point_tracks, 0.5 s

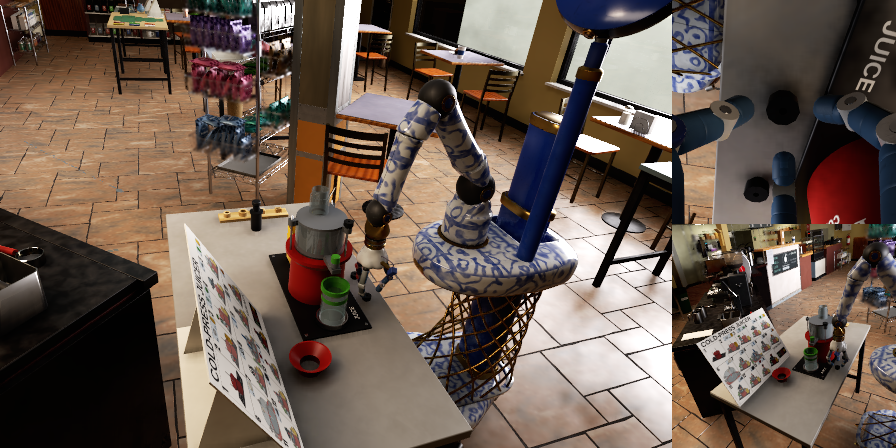R 95 187 1365, -9 87 49, -99 -6 -8, 47, tips 0 -32 146, 27 16 147, -27 16 147. Base. Camera 878, 9 -86 -50
0: (372.2, 252.4, 1.306)
1: (378.1, 286.7, 1.368)
2: (355.8, 285.7, 1.362)
3: (0.000, -0.032, 0.146)
4: (0.027, 0.016, 0.147)
5: (-0.027, 0.016, 0.147)
base: (0.000, 0.000, 0.000)

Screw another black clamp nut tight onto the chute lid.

0: (371.1, 259.2, 1.318)
1: (377.0, 293.0, 1.380)
2: (354.9, 292.0, 1.374)
